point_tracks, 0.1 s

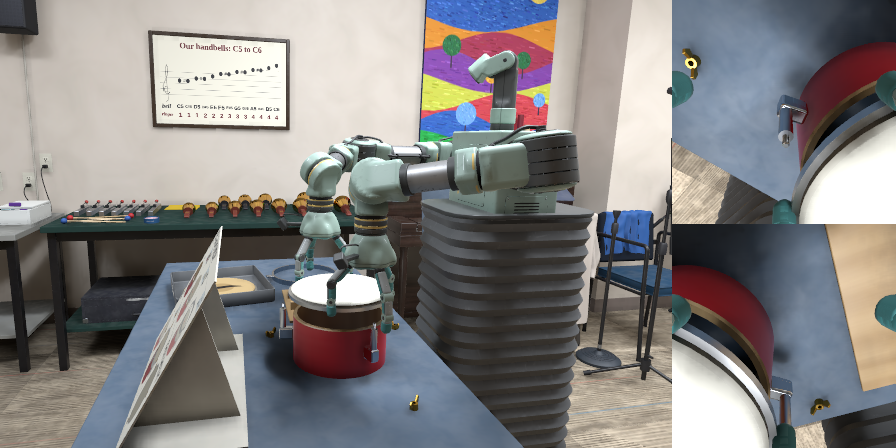R -39 116 1104, -2 98 18, 62 -13 78, 120, tips 0 -69 147, 59 34 147, -59 34 146. L 60 163 863, -1 98 18, -99 -4 13, 120, tips 0 68 147, 58 -34 147, -59 -34 147. Base. Camera 462, 2 -98 -18
0: (319.2, 222.0, 1.082)
1: (298.4, 278.3, 1.049)
2: (336.5, 265.8, 1.158)
3: (0.000, -0.069, 0.147)
4: (0.059, 0.034, 0.147)
5: (-0.059, 0.034, 0.146)
10: (369.2, 247.6, 0.842)
11: (330.2, 308.4, 0.872)
12: (405.5, 313.0, 0.854)
13: (0.000, 0.068, 0.147)
14: (0.058, -0.034, 0.147)
15: (-0.059, -0.034, 0.147)
base: (0.000, 0.000, 0.000)

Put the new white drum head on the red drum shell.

0: (319.7, 236.4, 1.084)
1: (298.5, 293.4, 1.048)
2: (337.4, 278.9, 1.163)
3: (0.000, -0.072, 0.146)
5: (-0.065, 0.032, 0.146)
10: (368.3, 264.7, 0.852)
11: (328.8, 324.2, 0.882)
12: (405.3, 328.9, 0.865)
13: (0.000, 0.071, 0.146)
14: (0.059, -0.033, 0.147)
15: (-0.064, -0.030, 0.146)
